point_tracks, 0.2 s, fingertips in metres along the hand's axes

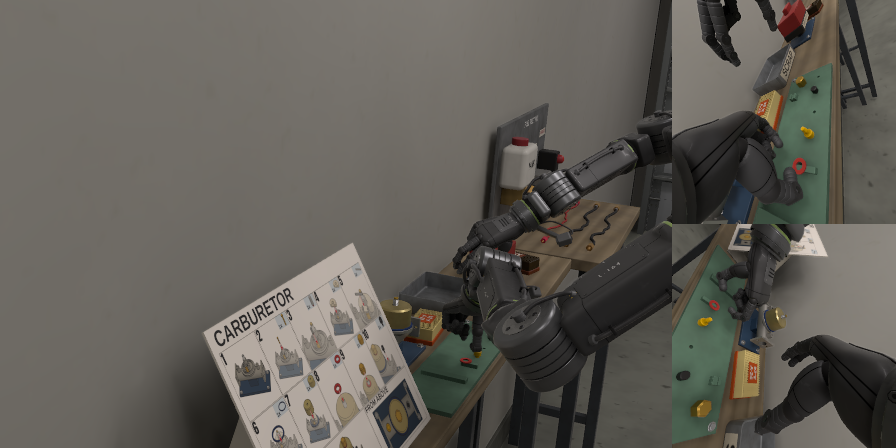R 266 81 1713, -40 75 52, -82 -4 -58, 75, tips 12 -5 104, 20 83 105, 5 83 105, -8 34 55, -18 33 50. L 231 215 1591, -6 96 29, 26 29 -92, 17, tips 14 -18 90, 14 -60 91, 5 -37 62, -8 -34 56, -18 -33 50. Base. Camera 661, 5 -96 -27
0: (507.3, 217.9, 1.651)
1: (493.7, 266.2, 1.741)
2: (457.0, 265.6, 1.686)
3 thumb: (0.012, -0.005, 0.104)
4 index: (0.020, 0.083, 0.105)
5 middle: (0.005, 0.083, 0.105)
6 ring: (-0.008, 0.034, 0.055)
7 little: (-0.018, 0.033, 0.050)
10: (473.5, 281.0, 1.556)
11: (470.7, 349.5, 1.573)
12: (462.3, 340.7, 1.608)
13 thumb: (0.014, -0.018, 0.090)
14 index: (0.014, -0.060, 0.091)
15 middle: (0.005, -0.037, 0.062)
16 ring: (-0.008, -0.034, 0.056)
17 little: (-0.018, -0.033, 0.050)
base: (0.000, 0.000, 0.000)

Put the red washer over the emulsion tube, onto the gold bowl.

0: (507.4, 217.9, 1.651)
1: (493.7, 266.2, 1.741)
2: (457.1, 265.6, 1.686)
7 little: (-0.017, 0.033, 0.050)
10: (473.0, 283.5, 1.558)
11: (470.2, 351.9, 1.575)
12: (461.8, 343.0, 1.609)
15 middle: (0.005, -0.036, 0.062)
16 ring: (-0.008, -0.034, 0.055)
17 little: (-0.018, -0.033, 0.051)
